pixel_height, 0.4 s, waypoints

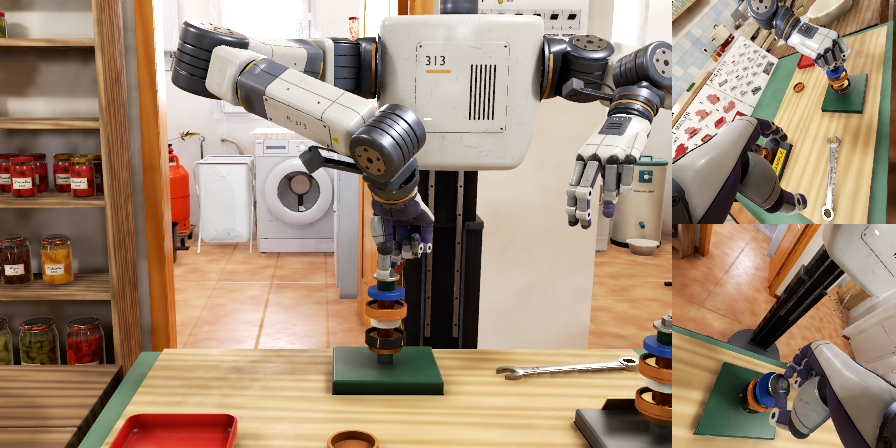R 75 264 935, -1 100 0, 28 0 96, 11, tips 17 29 107, 17 66 108, 6 44 74, -10 40 66, -21 40 59. L 362 177 958, 0 100 0, 69 0 72, 77, tips 15 -1 124, 24 -92 125, 6 -93 125, -10 -40 66, -22 -39 60. Base. Camera 423, 0 20 98, 100 0 0

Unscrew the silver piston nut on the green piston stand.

R387276159499606499501t500500500i501501500m500500500r500500500l500499501 L593212245500499500499t500500500i500500500m500500500r500501500l500500500 B500500500
